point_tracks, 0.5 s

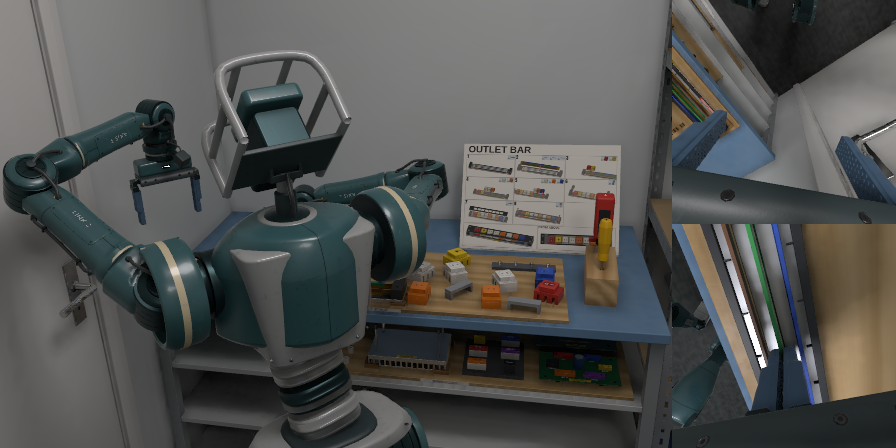R -66 134 1774, 6 93 37, 24 -38 89, 2. L -352 -26 1502, 6 92 38, -87 23 -44, 110. Base. Camera 836, -6 -92 -38
0: (305.1, 232.6, 1.729)
1: (307.3, 278.6, 1.764)
2: (309.7, 274.6, 1.784)
10: (160.7, 156.6, 1.457)
11: (139.0, 217.8, 1.473)
12: (198.4, 204.0, 1.530)
base: (0.000, 0.000, 0.000)

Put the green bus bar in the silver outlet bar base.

0: (305.2, 234.5, 1.730)
1: (307.5, 280.2, 1.766)
2: (309.7, 276.6, 1.784)
10: (160.7, 156.6, 1.456)
11: (138.9, 217.8, 1.473)
12: (198.4, 204.0, 1.530)
